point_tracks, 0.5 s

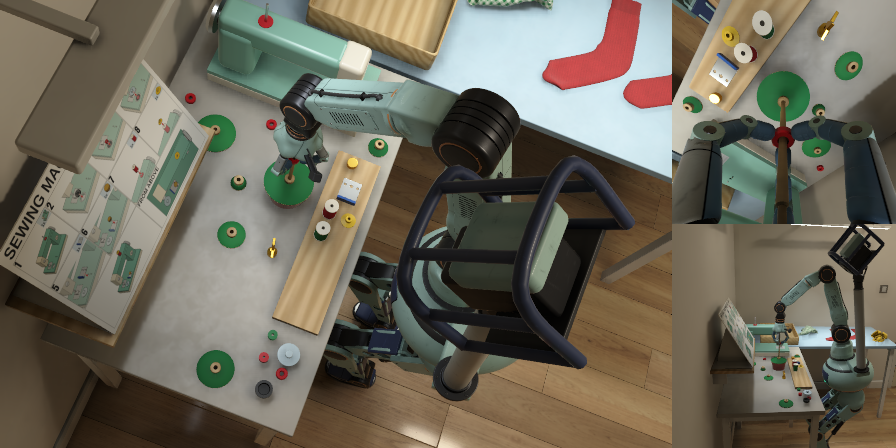R -87 -132 1595, -15 32 93, -98 -19 -9, 21, tips 0 -19 132, 16 8 132, -16 8 132. Base. Camera 1637, 14 -33 -93
0: (298.4, 133.0, 1.483)
1: (302.1, 160.4, 1.597)
2: (282.5, 156.4, 1.593)
3: (0.000, -0.019, 0.132)
4: (0.016, 0.008, 0.132)
5: (-0.016, 0.008, 0.132)
base: (0.000, 0.000, 0.000)

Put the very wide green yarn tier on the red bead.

0: (300.1, 125.5, 1.452)
1: (310.1, 155.2, 1.567)
2: (277.4, 148.5, 1.562)
3: (0.000, -0.032, 0.133)
4: (0.027, 0.015, 0.132)
5: (-0.027, 0.015, 0.132)
